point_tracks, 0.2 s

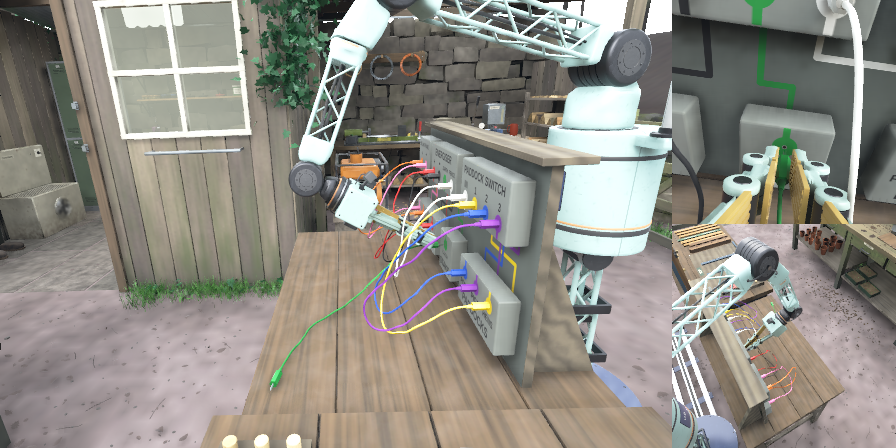R 229 36 985, 89 44 13, -1 31 -95, 13. Camera 494, -4 -95 -32
0: (383.3, 216.4, 0.969)
1: (422.7, 234.8, 1.001)
2: (425.4, 239.3, 0.970)

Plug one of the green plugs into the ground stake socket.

0: (386.4, 216.4, 0.969)
1: (426.2, 235.7, 0.995)
2: (427.9, 238.4, 0.976)
